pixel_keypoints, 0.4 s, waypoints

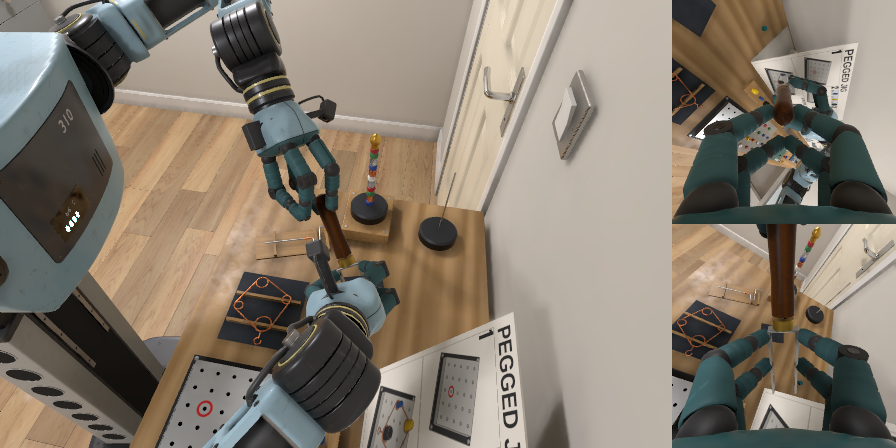R 24 81 557, 15 -19 97, 92 -33 -20, 24, tips 18 -21 130, 19 20 130, -19 20 130, -19 -20 130. L -30 -21 539, 35 93 13, 56 -10 -82, 16, tips 19 15 130, 19 -16 130, -19 -5 126, -19 7 127. Base. Camera 699, 1 -65 -76

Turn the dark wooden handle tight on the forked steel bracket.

R506646500507594497528584502t500526488i500459472m500458472r500541475 L441345534471476543478471524t500492497i500513495m500501500r500499499 B500500500
